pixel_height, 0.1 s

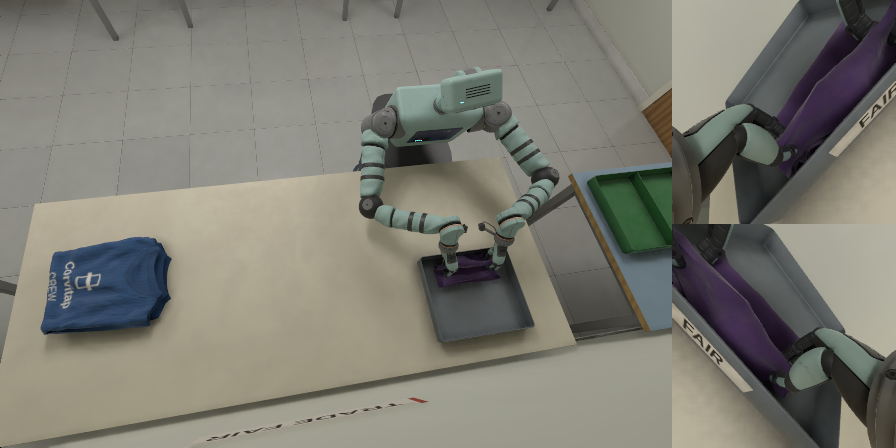R 479 1181 348, -1 100 4, 26 4 -96, 4, tips 14 31 104, 18 48 105, 3 47 105. L 648 1181 373, -1 100 4, -4 -4 100, 2, tips 15 -34 103, 18 -49 105, 3 -48 104. Base. Camera 1202, 6 92 40, 100 -6 0

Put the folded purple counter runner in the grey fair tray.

R443267019500500500496t500506497i499497499m501501500 L486262019500500500498t499497499i499503499m501499501 B500500500
